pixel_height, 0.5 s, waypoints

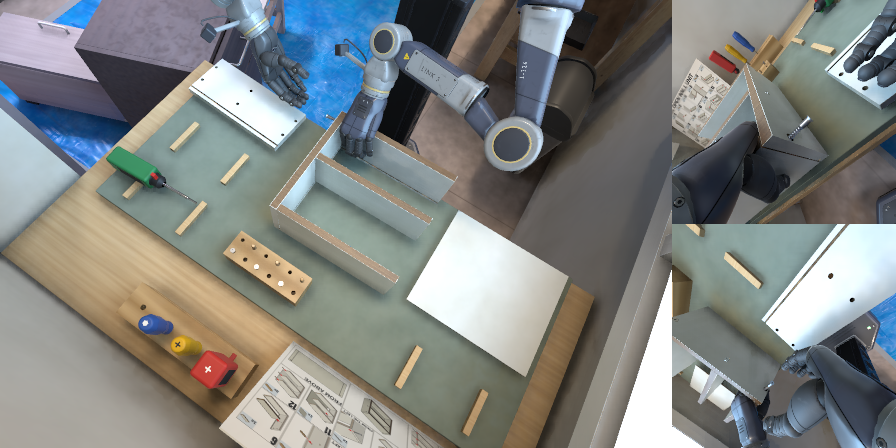R -29 683 572, 82 10 -56, -14 99 -3, 74, tips 15 4 124, 21 91 126, 4 94 125, -13 95 122, -28 97 106. L 102 771 489, 15 98 -9, 57 -2 82, 10, tips 5 -31 123, 20 -56 125, 5 -56 124, -12 -55 121, -29 -55 110. Base. Camera 840, 7 93 35, 100 -7 0

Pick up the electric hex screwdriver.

R267096161489478532483t500509500i500493500m500491501r500490500l500491503 L355145064500501500490t513453473i499527486m500510495r500505498l500501500 B500500500
